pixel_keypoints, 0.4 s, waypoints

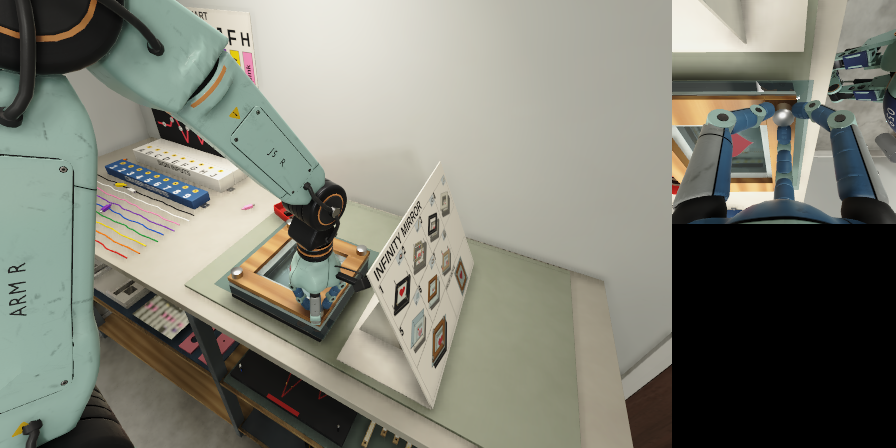R -38 164 619, -2 80 60, -86 30 -42, 23, tips 0 -21 146, 17 9 146, -16 9 146. Base. Camera 1445, 3 -79 -61

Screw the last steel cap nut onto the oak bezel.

R479557500486625483473622518t500510495i486493492m514492492 B500500500
